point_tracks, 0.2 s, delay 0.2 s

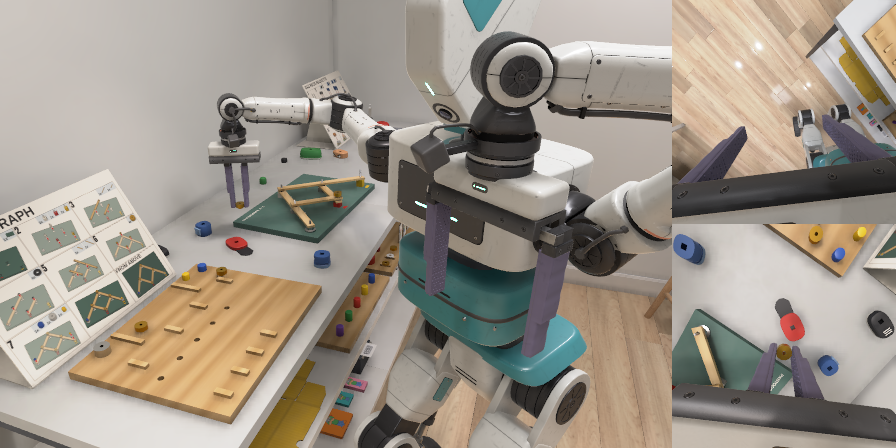R -261 -59 1404, 2 91 42, -100 4 -5, 24. L 160 96 573, 1 90 43, -57 -34 74, 128. Base. Camera 1442, -2 -90 -43
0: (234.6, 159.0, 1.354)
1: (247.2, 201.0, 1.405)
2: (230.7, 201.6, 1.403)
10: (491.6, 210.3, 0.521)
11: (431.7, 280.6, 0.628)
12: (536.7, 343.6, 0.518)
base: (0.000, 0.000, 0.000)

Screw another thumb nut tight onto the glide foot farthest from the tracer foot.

0: (253.4, 145.4, 1.460)
1: (260.6, 184.8, 1.512)
2: (253.6, 185.3, 1.510)
10: (491.7, 210.8, 0.522)
11: (431.8, 281.0, 0.628)
12: (536.9, 344.0, 0.518)
